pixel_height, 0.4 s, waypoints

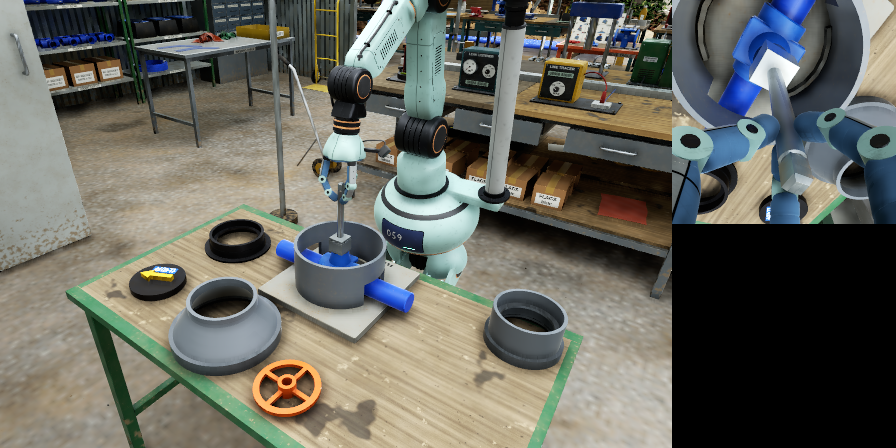R 14 471 970, -7 99 -12, -56 -14 -82, 10, tips 0 -12 146, 13 8 146, -10 7 145. Base. Camera 732, 0 49 87, 100 -1 0

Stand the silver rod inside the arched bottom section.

R340197257500500500490t500507496i489493493m507497496 B500500500
